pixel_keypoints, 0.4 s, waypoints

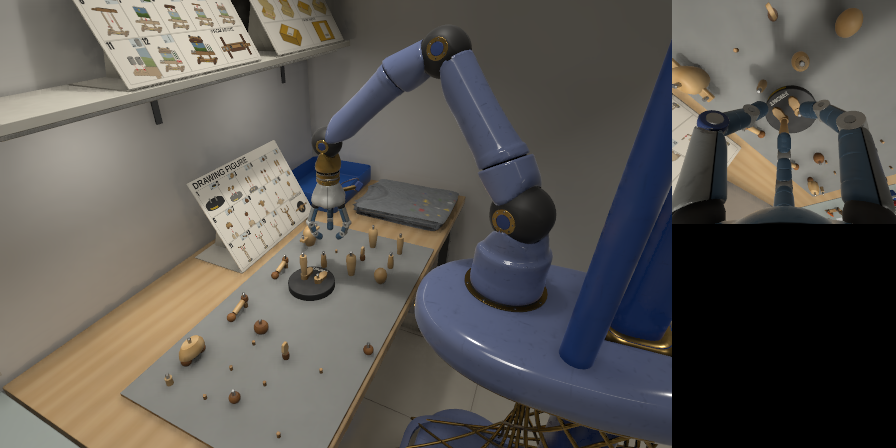R -17 20 1077, 2 86 51, -4 51 -86, 42, tips 0 -29 147, 25 14 146, -25 15 147. Base. Camera 1514, -3 -86 -50

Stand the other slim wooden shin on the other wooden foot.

R540445565542493560534510561t500500500i500500500m500499500 B500500500
